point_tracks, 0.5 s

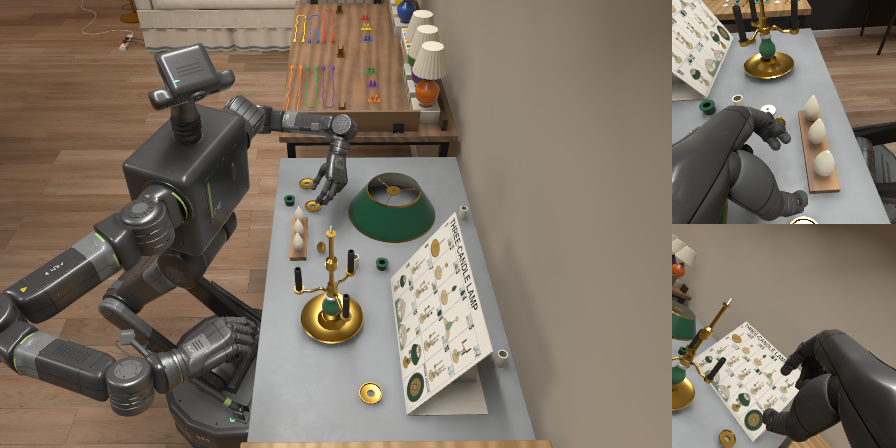R -173 223 1011, 52 28 81, 60 -79 -11, 28, tips 15 17 124, 15 76 126, 7 44 74, -10 41 66, -21 39 59. L -58 -95 1679, -52 72 47, -27 -66 70, 57, tips 15 -11 125, 24 -82 125, 6 -83 125, -10 -41 66, -22 -39 59. Base. Camera 1197, 0 -73 -69
0: (197.1, 334.2, 0.915)
1: (236.1, 351.2, 1.014)
2: (250.8, 331.9, 1.009)
3: (0.015, 0.017, 0.124)
4: (0.015, 0.076, 0.126)
5: (0.007, 0.044, 0.074)
6: (-0.010, 0.041, 0.066)
7: (-0.021, 0.039, 0.059)
10: (336.6, 163.1, 1.623)
11: (313.6, 185.1, 1.706)
12: (319.6, 200.2, 1.652)
13: (0.015, -0.011, 0.125)
14: (0.024, -0.082, 0.125)
15: (0.006, -0.083, 0.125)
16: (-0.010, -0.041, 0.066)
17: (-0.022, -0.039, 0.059)
base: (0.000, 0.000, 0.000)

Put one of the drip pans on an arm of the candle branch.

0: (197.3, 334.1, 0.915)
1: (236.2, 351.1, 1.014)
2: (250.9, 331.9, 1.009)
5: (0.007, 0.043, 0.073)
10: (331.5, 165.6, 1.738)
11: (309.7, 188.8, 1.812)
12: (319.5, 202.1, 1.762)
13: (0.015, -0.011, 0.124)
14: (0.024, -0.083, 0.125)
17: (-0.021, -0.039, 0.058)
